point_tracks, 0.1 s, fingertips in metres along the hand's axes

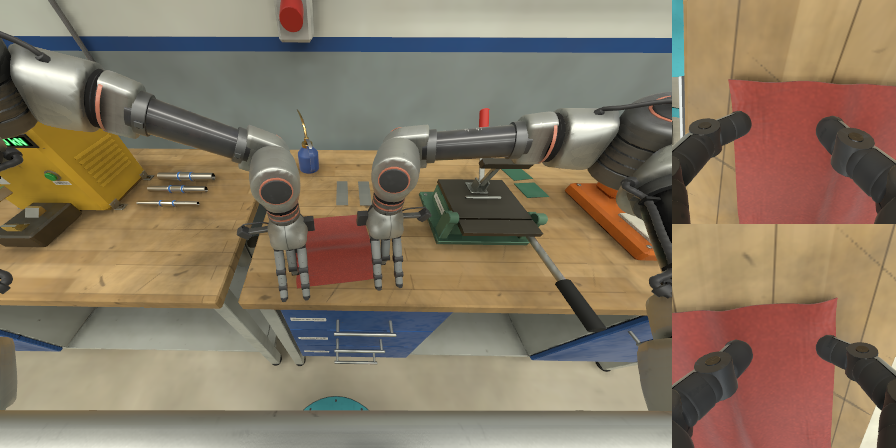R 100 61 553, 0 67 74, 13 74 -66, 39, tips 0 -29 145, 23 101 131, 0 28 147, -23 101 131. L -96 80 536, 1 66 75, -12 -74 66, 40, tips 0 30 145, 23 -99 132, 0 -28 146, -23 -103 129. Base. Head 0 48. Camera 520, 0 -67 -74
0: (383.6, 213.9, 0.463)
1: (372.8, 238.4, 0.572)
2: (378.7, 257.9, 0.533)
3 thumb: (0.000, -0.029, 0.145)
4 index: (0.023, 0.101, 0.131)
5 middle: (0.000, 0.028, 0.147)
6 ring: (-0.023, 0.101, 0.131)
10: (286.2, 223.4, 0.446)
11: (294.7, 246.5, 0.555)
12: (294.9, 267.6, 0.516)
13 thumb: (0.000, 0.030, 0.145)
14 index: (0.023, -0.099, 0.132)
15 middle: (0.000, -0.028, 0.146)
16 ring: (-0.023, -0.103, 0.129)
base: (0.000, 0.000, 0.000)
head: (0.001, 0.839)

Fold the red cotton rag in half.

0: (384.2, 195.8, 0.466)
1: (373.4, 223.6, 0.576)
2: (379.4, 242.0, 0.536)
4 index: (0.023, 0.103, 0.129)
5 middle: (0.000, 0.028, 0.146)
6 ring: (-0.023, 0.103, 0.129)
10: (282.0, 204.9, 0.448)
11: (291.3, 231.6, 0.558)
12: (291.1, 251.3, 0.518)
13 thumb: (0.000, 0.029, 0.145)
14 index: (0.023, -0.103, 0.129)
15 middle: (0.000, -0.029, 0.146)
head: (-0.001, 0.839)
